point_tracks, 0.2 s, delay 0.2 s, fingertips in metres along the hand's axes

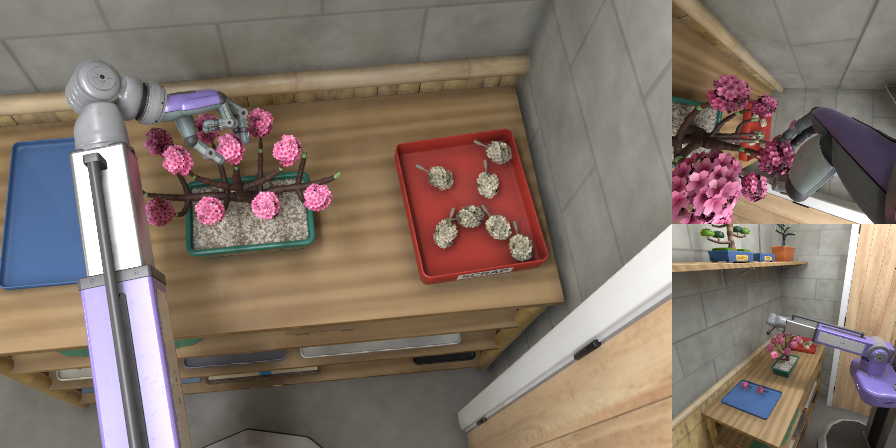R -173 -128 1126, 53 71 46, 67 -68 29, 38, tips 10 19 122, 23 73 123, 3 72 123, -8 29 64, -17 31 57. Base. Camera 2053, 0 -39 -92
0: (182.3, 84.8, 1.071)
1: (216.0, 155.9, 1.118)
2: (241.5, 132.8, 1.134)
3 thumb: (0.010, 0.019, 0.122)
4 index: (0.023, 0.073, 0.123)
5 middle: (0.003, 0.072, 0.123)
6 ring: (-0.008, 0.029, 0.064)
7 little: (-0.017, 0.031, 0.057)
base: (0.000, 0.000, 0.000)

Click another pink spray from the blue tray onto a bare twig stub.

0: (184.1, 89.6, 1.080)
1: (220.8, 156.8, 1.129)
2: (239.2, 140.1, 1.141)
3 thumb: (0.020, 0.067, 0.099)
4 index: (0.022, 0.056, 0.119)
5 middle: (0.005, 0.042, 0.110)
6 ring: (-0.009, 0.029, 0.063)
7 little: (-0.016, 0.031, 0.057)
